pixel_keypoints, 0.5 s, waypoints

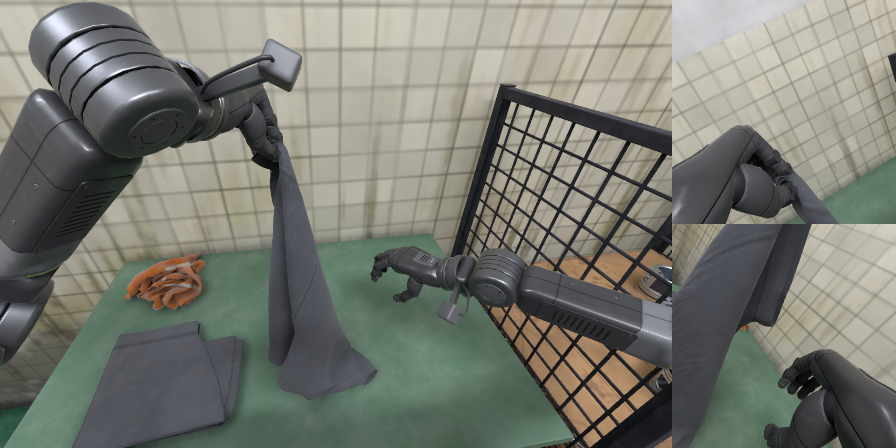R 110 132 625, -32 59 74, -67 -69 26, 45, tips 15 17 124, 21 77 125, 4 77 125, -12 77 121, -28 79 109. L -87 -108 410, 23 41 88, 5 90 -43, 0, tips 14 -37 124, 22 -49 125, 4 -48 126, -12 -47 122, -28 -88 110. Base. Head -9 34. Camera 1504, 0 -82 -57

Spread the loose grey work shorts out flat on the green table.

R588552477571617478540568487t500485500i500515500m500514500r500515500l500515499 L389273498t506461479i496523488m501512493r500500500l500499500 B500500500
